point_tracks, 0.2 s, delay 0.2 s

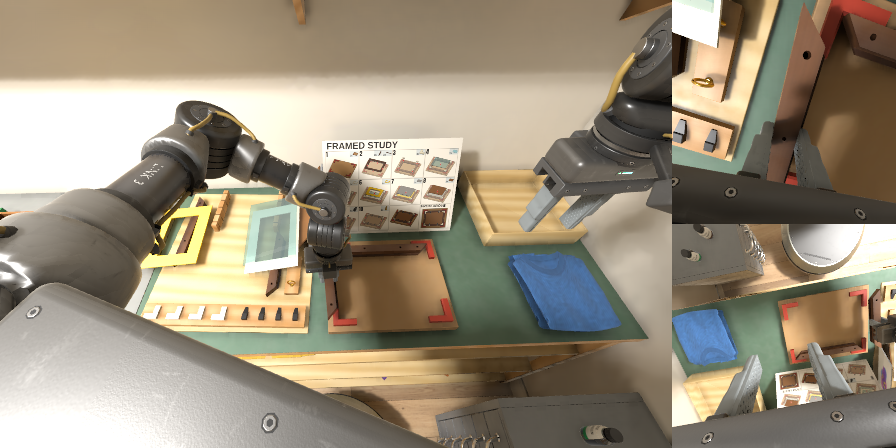R 296 -6 387, 0 62 79, -100 7 -5, 50. L -19 141 744, -1 62 79, 99 -8 7, 24. Base. Head 20 52. Camera 763, 0 -62 -79
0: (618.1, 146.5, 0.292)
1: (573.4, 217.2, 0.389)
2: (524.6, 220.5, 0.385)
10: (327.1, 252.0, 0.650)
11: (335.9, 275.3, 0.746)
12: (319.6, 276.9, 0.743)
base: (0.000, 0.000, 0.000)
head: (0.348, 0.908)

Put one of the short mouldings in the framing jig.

0: (618.5, 146.4, 0.292)
1: (573.6, 217.2, 0.388)
2: (524.8, 220.5, 0.385)
10: (339.3, 249.7, 0.678)
11: (342.3, 273.2, 0.773)
12: (335.1, 273.4, 0.772)
head: (0.347, 0.907)
